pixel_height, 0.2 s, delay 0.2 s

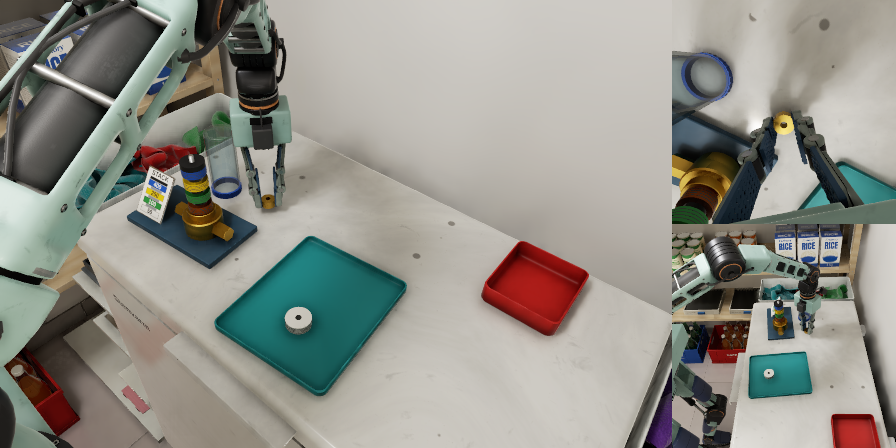R -111 565 724, 1 100 -1, 98 -1 18, 23. Base. Camera 605, 2 66 75, 100 -3 0

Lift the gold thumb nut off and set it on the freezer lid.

R267201023500506500490 B500500500
